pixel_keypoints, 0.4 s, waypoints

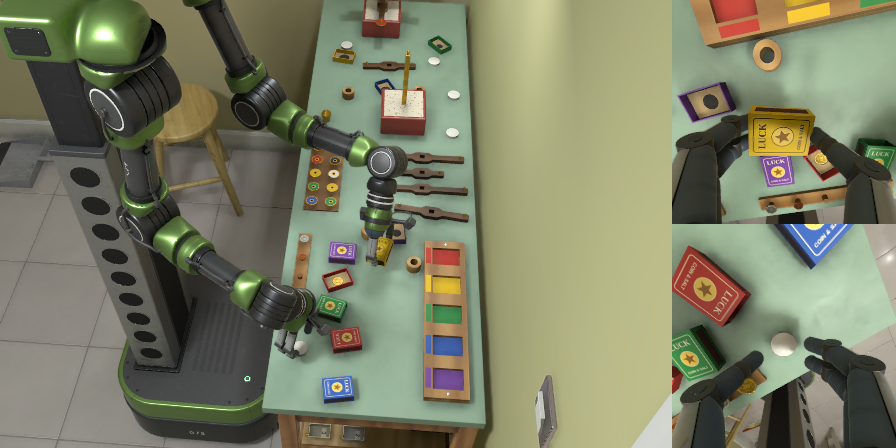R -80 253 1666, 0 64 77, -56 64 -52, 44, tips 0 -31 145, 12 30 147, -12 30 147. L 102 60 1796, 6 65 76, -35 73 -59, 52, tips 0 35 145, 12 -34 146, -12 -34 146. Base. Camera 2259, 0 -63 -77

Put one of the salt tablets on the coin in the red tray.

R460626500471654500454686500t500500500i500500500m500500500 L547521483545584486545554483t500490498i500507499m500508499 B500500500
